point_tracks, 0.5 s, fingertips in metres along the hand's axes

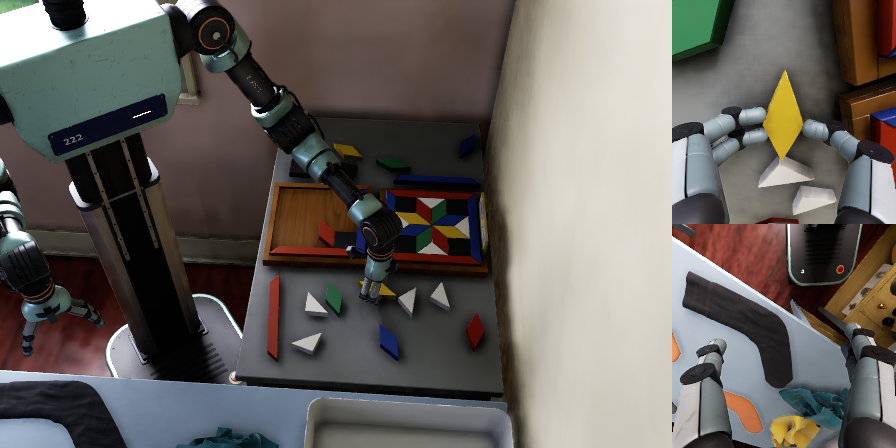R -565 228 1442, 1 65 76, 85 -40 34, 126, tips 0 -75 146, 12 74 147, -12 74 147. L 103 162 1702, 1 65 76, 45 -68 58, 34, tips 0 27 129, 12 -25 131, -12 -24 130. Base. Camera 1402, -1 -66 -75
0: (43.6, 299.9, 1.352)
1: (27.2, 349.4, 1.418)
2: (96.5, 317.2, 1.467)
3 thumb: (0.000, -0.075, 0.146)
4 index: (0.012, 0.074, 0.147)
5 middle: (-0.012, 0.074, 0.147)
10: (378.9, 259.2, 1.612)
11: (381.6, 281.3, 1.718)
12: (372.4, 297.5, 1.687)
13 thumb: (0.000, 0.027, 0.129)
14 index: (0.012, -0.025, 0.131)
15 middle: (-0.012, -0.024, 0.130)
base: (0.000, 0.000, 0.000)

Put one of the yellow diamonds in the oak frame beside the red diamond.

0: (43.6, 299.9, 1.352)
1: (27.2, 349.4, 1.418)
2: (96.6, 317.3, 1.467)
10: (374.5, 239.7, 1.593)
11: (376.3, 265.4, 1.695)
12: (369.5, 277.1, 1.672)
13 thumb: (0.000, 0.024, 0.128)
14 index: (0.012, -0.021, 0.130)
15 middle: (-0.012, -0.022, 0.129)
